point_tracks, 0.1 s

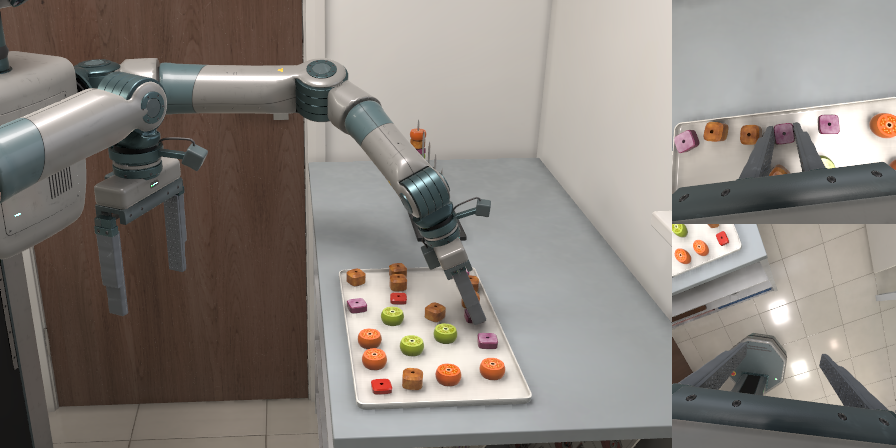R -260 82 1207, 0 91 41, -41 37 -83, 128. L 255 159 1590, 40 82 41, 9 41 -91, 33. Base. Camera 1644, 0 -91 -41
0: (140.3, 202.1, 1.157)
1: (177.9, 260.0, 1.268)
2: (114.9, 305.8, 1.145)
10: (451.5, 256.9, 1.541)
11: (477.5, 317.0, 1.566)
12: (470.7, 302.4, 1.614)
base: (0.000, 0.000, 0.000)

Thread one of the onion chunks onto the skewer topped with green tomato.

0: (139.8, 202.1, 1.157)
1: (177.6, 259.9, 1.268)
2: (114.5, 305.8, 1.145)
10: (447.7, 227.9, 1.544)
11: (473.7, 288.1, 1.570)
12: (467.3, 274.8, 1.617)
